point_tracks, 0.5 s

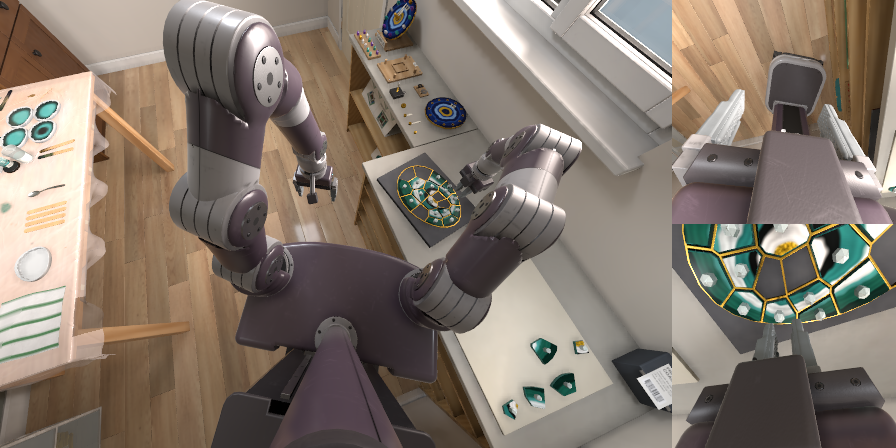R 477 -124 853, 0 36 93, -36 -87 34, 21. L -59 -96 704, 0 36 93, 99 16 -6, 94. Base. Camera 1586, 0 -36 -93
0: (479.3, 172.3, 0.741)
1: (463.2, 194.9, 0.846)
2: (457.3, 186.1, 0.859)
10: (312.8, 170.2, 0.593)
11: (334.2, 195.2, 0.701)
12: (298.7, 189.7, 0.708)
base: (0.000, 0.000, 0.000)

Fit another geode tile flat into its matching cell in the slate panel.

0: (506.1, 210.6, 0.689)
1: (482.7, 229.9, 0.793)
2: (481.7, 219.5, 0.808)
10: (312.9, 170.4, 0.592)
11: (334.3, 195.3, 0.700)
12: (298.7, 189.8, 0.708)
